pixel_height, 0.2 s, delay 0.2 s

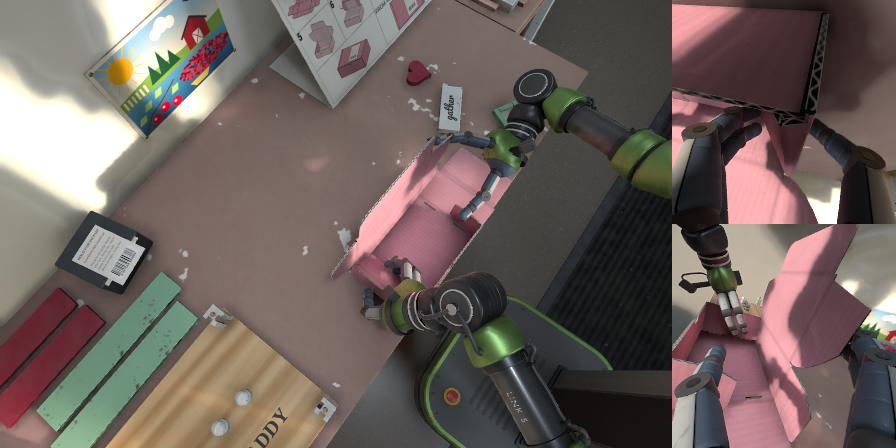R 188 715 326, -88 -8 -46, -37 -48 79, 126, tips 0 -75 145, 12 73 147, -12 73 147. L 58 788 149, -25 82 51, -70 21 -68, 49, tips 0 34 145, 12 -33 147, -12 -32 147. Base. Camera 826, -3 95 32, 100 3 0

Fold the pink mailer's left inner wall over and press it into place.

R450177108502500500500t500498499i500500501m500500500 L377282029490488518488t500491500i500500500m500508500 B500500500
